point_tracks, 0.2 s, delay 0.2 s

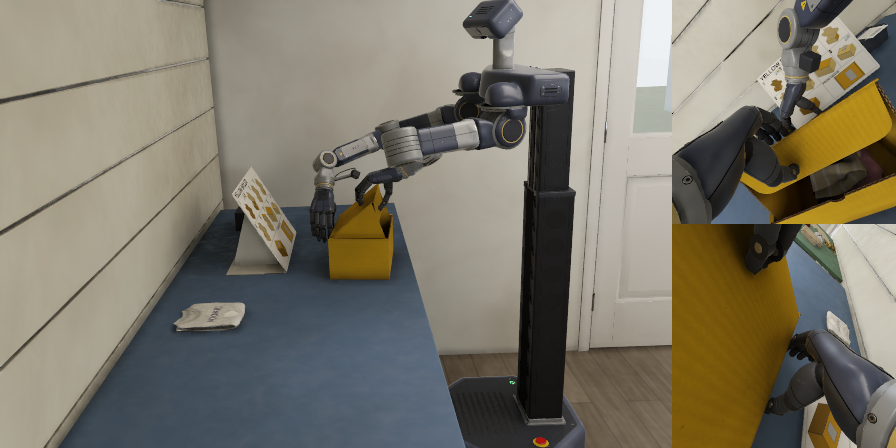R -19 29 2074, 8 96 28, -12 29 -95, 83, tips 15 -3 125, 22 96 126, 4 96 126, -13 97 121, -28 97 106. L 108 -64 2005, -28 91 31, 95 30 -3, 46, tips 15 -15 124, 21 -77 125, 4 -77 126, -12 -77 122, -28 -78 109. Base. Camera 728, -4 -96 -29
0: (325.9, 195.7, 2.040)
1: (331.0, 227.2, 2.123)
2: (326.9, 237.1, 2.025)
3: (0.015, -0.003, 0.125)
4: (0.022, 0.096, 0.126)
5: (0.004, 0.096, 0.126)
6: (-0.013, 0.097, 0.121)
7: (-0.028, 0.097, 0.106)
10: (381.7, 166.0, 1.968)
11: (380.2, 205.5, 2.005)
12: (359.7, 199.1, 2.006)
13: (0.015, -0.015, 0.124)
14: (0.021, -0.077, 0.125)
15: (0.004, -0.077, 0.126)
16: (-0.012, -0.077, 0.122)
17: (-0.028, -0.078, 0.109)
base: (0.000, 0.000, 0.000)

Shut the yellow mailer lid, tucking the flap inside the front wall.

0: (326.4, 195.9, 2.039)
1: (331.3, 227.4, 2.123)
2: (327.5, 237.3, 2.024)
4: (0.023, 0.095, 0.126)
5: (0.004, 0.095, 0.126)
6: (-0.012, 0.097, 0.121)
7: (-0.027, 0.097, 0.106)
10: (389.2, 173.3, 1.971)
11: (383.3, 212.3, 2.009)
12: (363.1, 203.4, 2.009)
13: (0.014, -0.014, 0.125)
14: (0.022, -0.078, 0.126)
16: (-0.012, -0.076, 0.122)
